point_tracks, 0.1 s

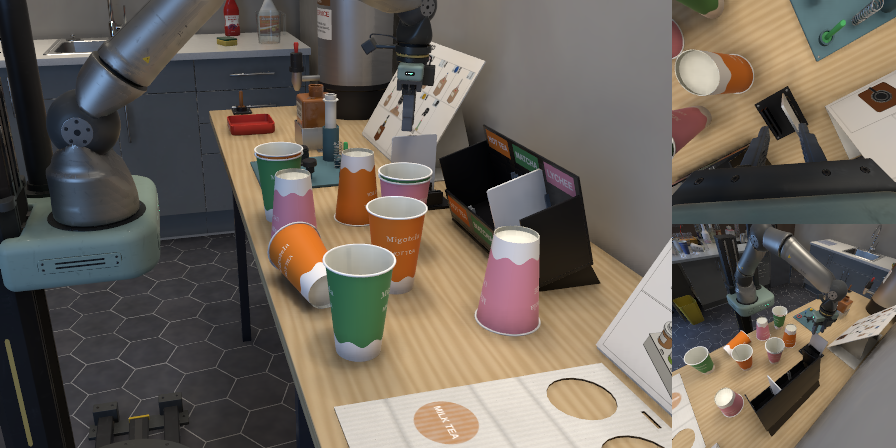R 144 -205 1336, -3 92 40, 17 -39 90, 39. Camera 502, 0 -92 -39
0: (411.4, 60.2, 1.288)
1: (406.0, 124.7, 1.310)
2: (408.0, 117.2, 1.363)

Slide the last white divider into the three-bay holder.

0: (399.0, 61.3, 1.295)
1: (406.6, 124.4, 1.319)
2: (402.8, 117.9, 1.366)
